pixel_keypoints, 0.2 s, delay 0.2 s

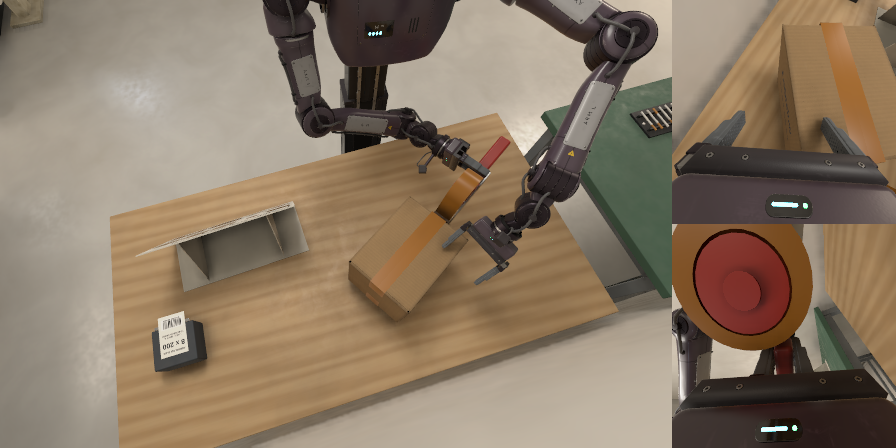R 415 -142 948, 74 61 -28, 22 17 96, 22. L 330 98 873, -51 62 60, -60 -75 27, 110. Base. Camera 1069, -3 -38 -92

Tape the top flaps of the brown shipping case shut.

R610390489646424499645426477 L659515514609532515642585512 B500500500
